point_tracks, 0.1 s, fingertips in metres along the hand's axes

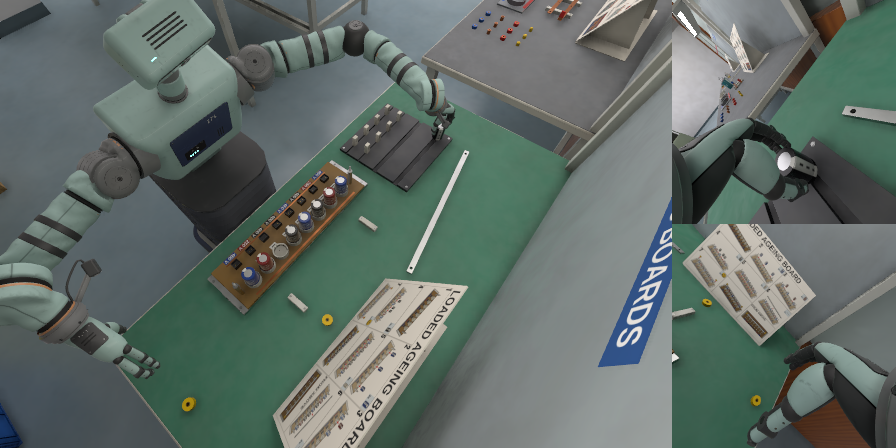R -361 225 574, 3 46 89, 77 56 -32, 81, tips 13 -10 103, 18 89 104, 3 90 105. L 339 -313 1031, 3 47 88, -76 58 -28, 43, tips 13 -11 105, 20 -67 106, 5 -67 105. Base. Camera 832, -3 -46 -89
0: (88.1, 337.9, 0.468)
1: (120.5, 328.6, 0.590)
2: (152.1, 366.5, 0.558)
3 thumb: (0.013, -0.010, 0.103)
4 index: (0.018, 0.089, 0.104)
5 middle: (0.003, 0.090, 0.105)
10: (449.9, 96.6, 0.925)
11: (432.6, 131.6, 1.022)
12: (445.7, 122.0, 1.040)
13 thumb: (0.013, -0.011, 0.105)
14 index: (0.020, -0.067, 0.106)
15 middle: (0.005, -0.067, 0.105)
base: (0.000, 0.000, 0.000)

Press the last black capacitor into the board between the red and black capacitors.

0: (88.1, 338.0, 0.468)
1: (120.5, 328.7, 0.590)
2: (152.0, 366.6, 0.559)
10: (450.1, 96.3, 0.925)
11: (432.8, 131.4, 1.022)
12: (445.9, 121.7, 1.040)
